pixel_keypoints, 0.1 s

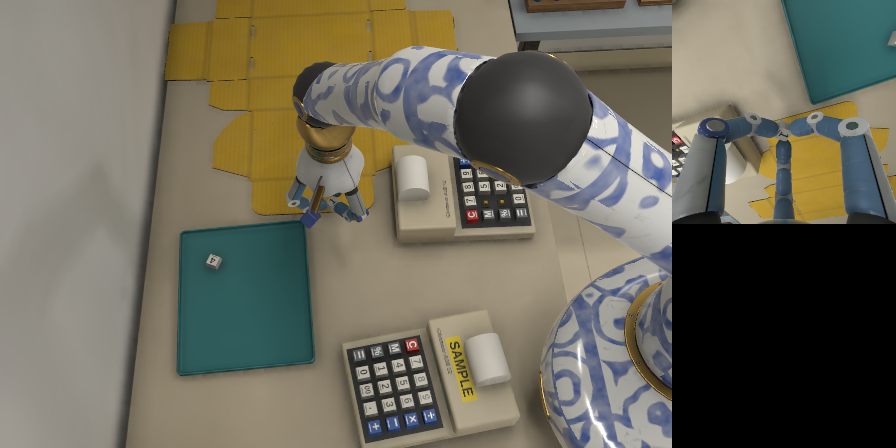R -5 -29 1012, 3 47 88, -70 -62 35, 17, tips 0 -16 132, 14 8 133, -15 8 133. Base. Camera 974, -4 -47 -88

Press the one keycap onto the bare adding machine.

R536381486541457490529446484t500503498i495497496m505497496 B500500500
